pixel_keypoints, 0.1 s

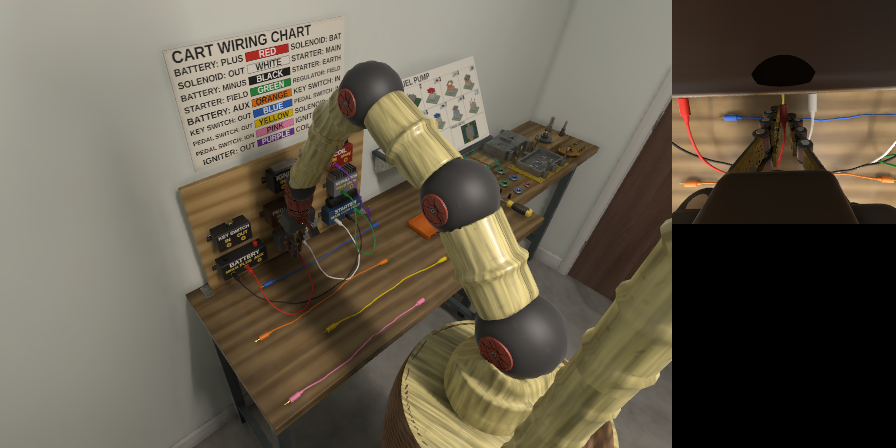R -128 76 1228, -12 64 76, 77 -42 48, 11. Camera 1833, 1 -76 -65

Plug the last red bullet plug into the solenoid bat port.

R460497502455535505460531500
